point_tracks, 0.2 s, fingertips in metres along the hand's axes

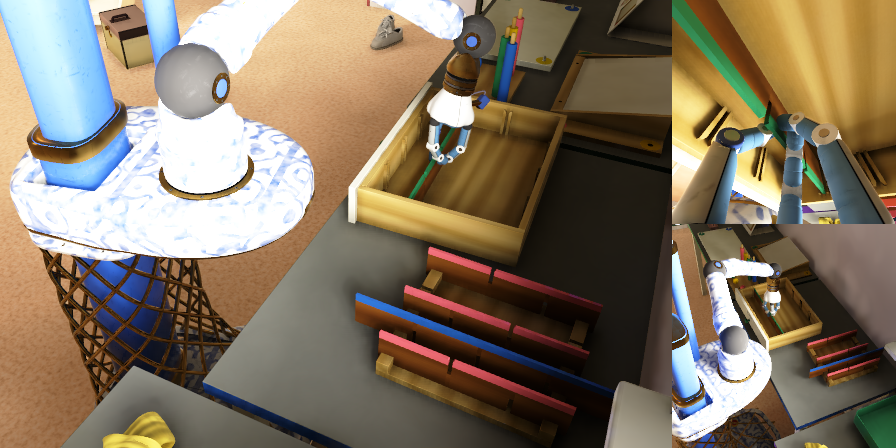R 198 -128 1285, -19 81 55, 14 57 -81, 14, tips 0 -13 146, 13 -9 144, 15 6 136. Base. Camera 791, 0 -76 -65
0: (452.1, 103.4, 1.219)
1: (432.5, 154.5, 1.299)
2: (437.0, 162.9, 1.272)
3 thumb: (0.000, -0.013, 0.146)
4 index: (0.013, -0.009, 0.144)
5 middle: (0.015, 0.006, 0.136)
base: (0.000, 0.000, 0.000)

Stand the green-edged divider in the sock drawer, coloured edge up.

0: (451.4, 109.8, 1.203)
1: (430.7, 159.3, 1.289)
2: (440.9, 172.7, 1.248)
3 thumb: (0.001, 0.016, 0.127)
4 index: (-0.026, -0.015, 0.115)
5 middle: (0.024, -0.014, 0.120)
